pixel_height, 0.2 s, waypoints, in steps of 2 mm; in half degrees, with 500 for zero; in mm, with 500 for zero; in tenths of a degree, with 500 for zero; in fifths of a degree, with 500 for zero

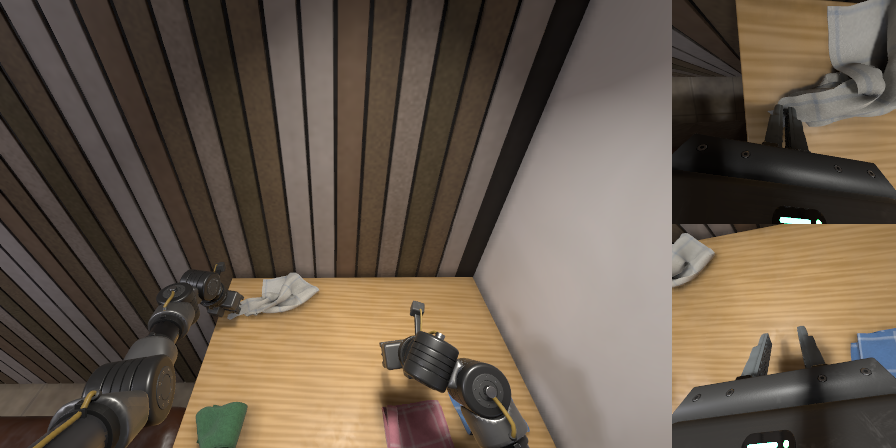R 143 649 365, -6 82 57, 99 -1 13, 37. L -314 773 557, 14 94 32, 97 -6 -23, 6. Base. Head 0 38. Camera 1610, 0 62 79, 100 0 0

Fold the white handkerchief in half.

R397345480499501500500 L234309416500500498495 B500500500
